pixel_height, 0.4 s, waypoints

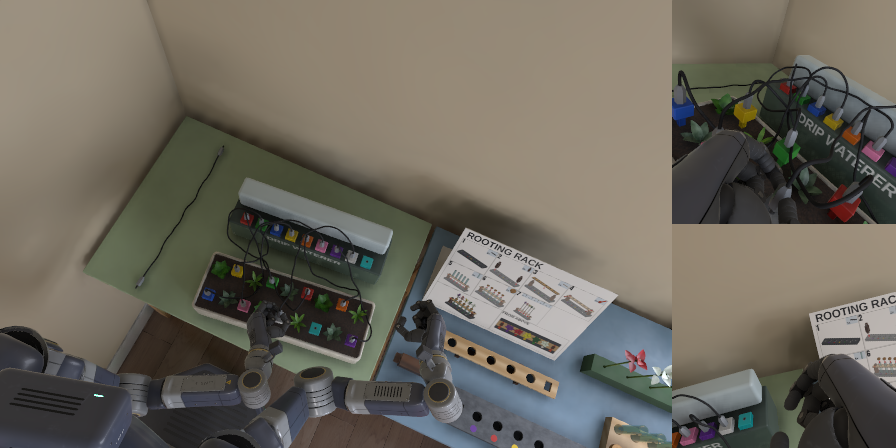R 262 1176 231, -55 63 54, 70 0 71, 11, tips 17 28 107, 17 66 108, 6 43 74, -10 40 66, -22 39 60. L -29 1340 260, 60 60 52, 68 -4 -74, 0, tips 20 -36 106, 19 -58 107, 6 -45 63, -10 -44 56, -22 -42 50. Base. Camera 1477, 8 93 36, 100 -8 0

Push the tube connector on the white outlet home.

R404312301500500500499t500500499i500500500m500501500r500500500l500500500 L281313130499499497499t502481489i504520486m500501500r500500500l500500500 B500500500
